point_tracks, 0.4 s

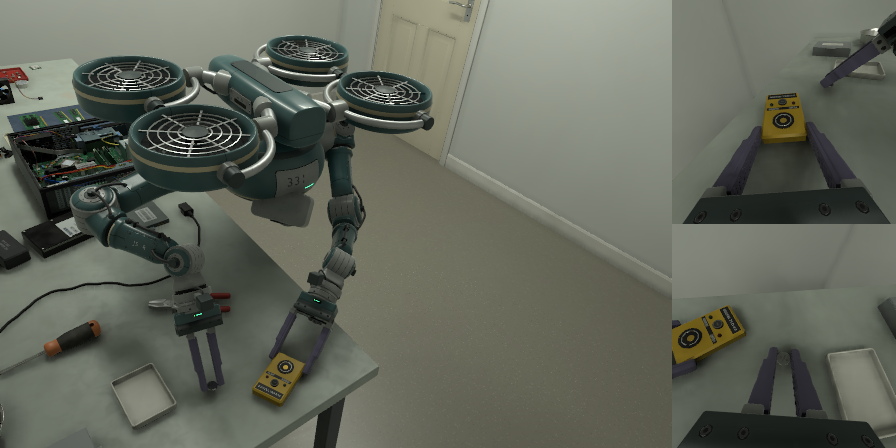R -230 290 910, 22 98 1, -89 20 -42, 19. L -90 271 978, -42 81 -41, -90 -33 28, 63. Camera 818, 10 -80 -59
0: (196.3, 316.7, 0.909)
1: (220.9, 376.6, 0.918)
2: (200.0, 383.7, 0.902)
10: (315.9, 306.6, 1.028)
11: (271.4, 351.5, 0.990)
12: (308.3, 368.4, 0.967)

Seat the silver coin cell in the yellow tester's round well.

0: (227.3, 303.1, 0.913)
1: (254.5, 360.8, 0.927)
2: (236.4, 368.5, 0.909)
10: (316.0, 306.7, 1.027)
11: (273.6, 352.5, 0.989)
12: (306.1, 367.5, 0.968)
